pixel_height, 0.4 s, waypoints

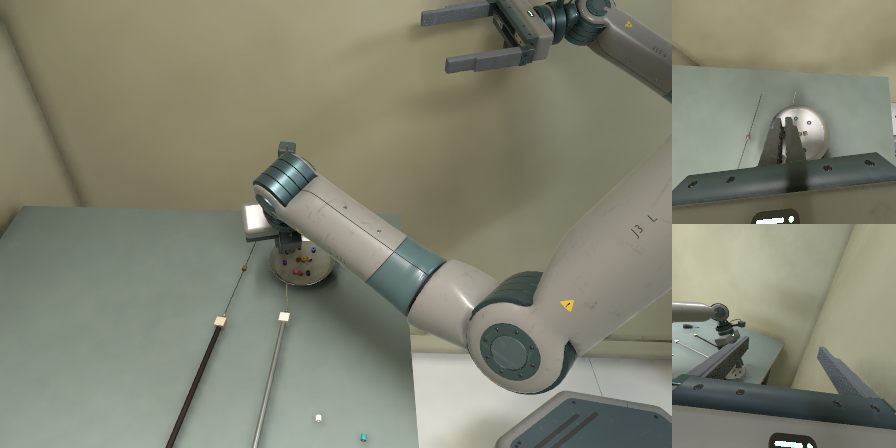R 173 394 866, -98 7 -17, -18 -13 97, 128. L -87 675 666, -9 88 46, 98 0 20, 7. Camera 712, 0 68 73, 100 0 0

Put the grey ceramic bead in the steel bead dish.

R439039318 L285247029499500499506
